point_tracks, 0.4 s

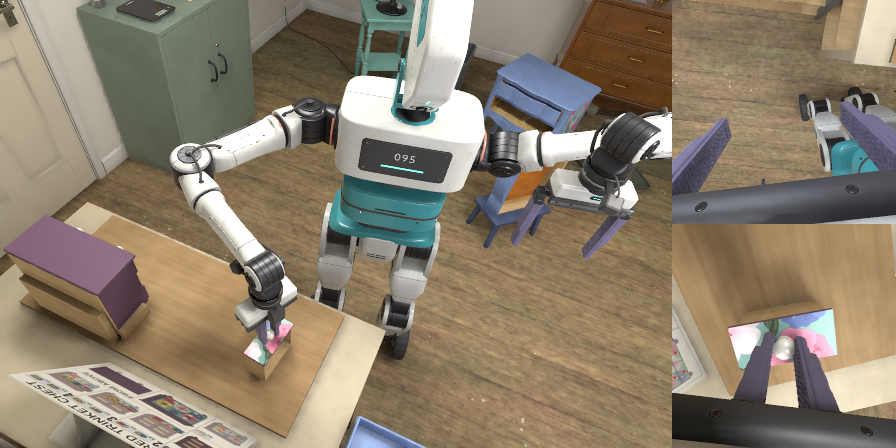R -158 259 1040, -8 65 76, 75 -46 48, 23. L 421 39 861, -8 65 75, -98 -18 4, 128. Base. Camera 1106, 8 -65 -75
0: (266.1, 307.2, 0.949)
1: (260.3, 338.4, 1.029)
2: (275.3, 327.8, 1.050)
10: (582.3, 200.4, 0.770)
11: (513.1, 236.1, 0.864)
12: (589.4, 249.9, 0.857)
base: (0.000, 0.000, 0.000)

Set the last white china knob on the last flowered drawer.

0: (266.2, 308.1, 0.951)
1: (263.9, 333.1, 1.042)
2: (272.2, 334.5, 1.041)
10: (582.2, 200.7, 0.770)
11: (512.9, 236.3, 0.864)
12: (589.3, 250.1, 0.857)
